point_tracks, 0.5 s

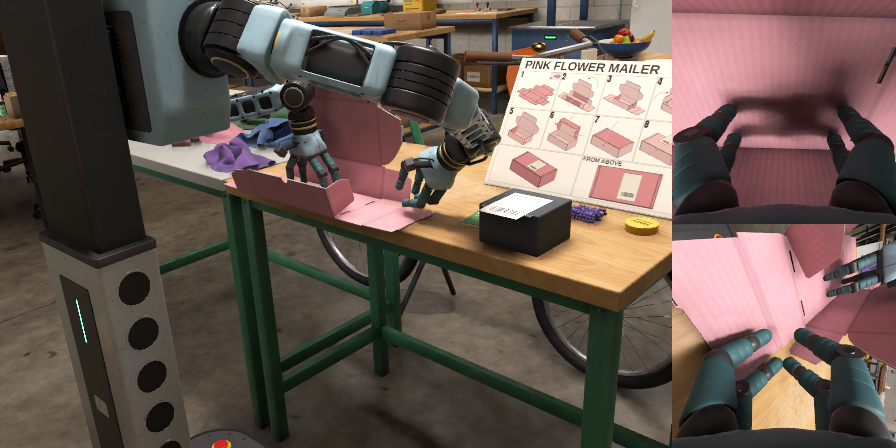R 154 -64 1342, -45 44 78, -27 -89 36, 22, tips 18 -20 131, 19 18 131, -19 6 131, -19 -9 131. L -50 -89 1530, 15 90 40, -69 -19 69, 105, tips 18 64 130, 19 -57 131, -19 -58 132, -19 60 132. Base. Camera 1282, -7 -93 -35
0: (443.5, 161.5, 1.249)
1: (413.1, 200.8, 1.335)
2: (406.7, 182.7, 1.350)
3: (0.018, -0.020, 0.131)
4: (0.019, 0.018, 0.131)
5: (-0.019, 0.006, 0.131)
6: (-0.019, -0.009, 0.131)
10: (304.8, 136.0, 1.482)
11: (296.3, 181.2, 1.574)
12: (332.1, 189.1, 1.487)
13: (0.018, 0.064, 0.130)
14: (0.019, -0.057, 0.131)
15: (-0.019, -0.058, 0.132)
16: (-0.019, 0.060, 0.132)
base: (0.000, 0.000, 0.000)

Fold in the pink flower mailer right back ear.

0: (458.4, 153.4, 1.335)
1: (430.7, 186.2, 1.430)
2: (422.2, 175.5, 1.432)
3: (0.018, -0.015, 0.131)
4: (0.019, 0.012, 0.131)
5: (-0.019, 0.004, 0.131)
6: (-0.019, -0.004, 0.132)
10: (305.7, 141.8, 1.484)
11: (297.0, 186.1, 1.576)
12: (332.6, 194.8, 1.493)
13: (0.018, 0.059, 0.132)
14: (0.019, -0.059, 0.131)
15: (-0.019, -0.059, 0.132)
16: (-0.019, 0.059, 0.132)
